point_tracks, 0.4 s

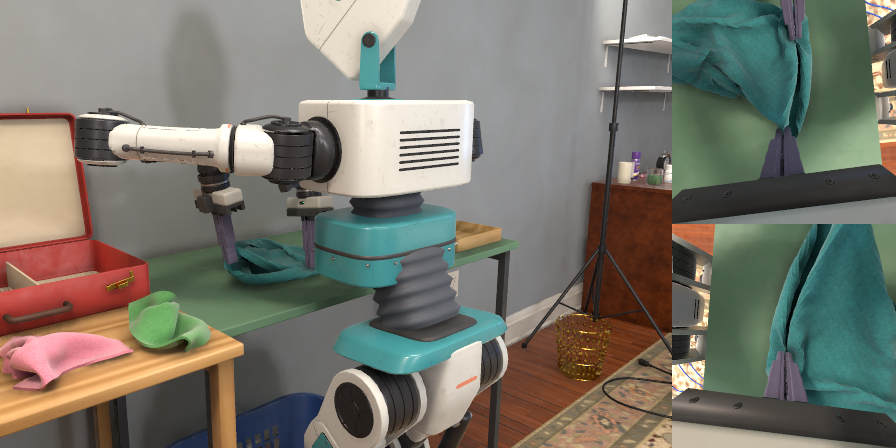R -60 98 1470, 4 100 6, -67 -1 74, 2. L -244 77 1355, 13 94 32, 71 14 -70, 2. Base. Camera 421, 0 -98 -20
0: (308.9, 214.2, 1.464)
1: (314.0, 262.4, 1.462)
2: (308.2, 261.9, 1.479)
10: (219.1, 207.0, 1.317)
11: (231.9, 257.2, 1.347)
12: (226.3, 255.6, 1.363)
base: (0.000, 0.000, 0.000)

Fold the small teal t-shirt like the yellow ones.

0: (314.5, 203.9, 1.451)
1: (317.3, 252.5, 1.456)
2: (312.1, 251.5, 1.471)
10: (219.1, 207.0, 1.317)
11: (231.8, 257.2, 1.348)
12: (226.5, 255.6, 1.363)
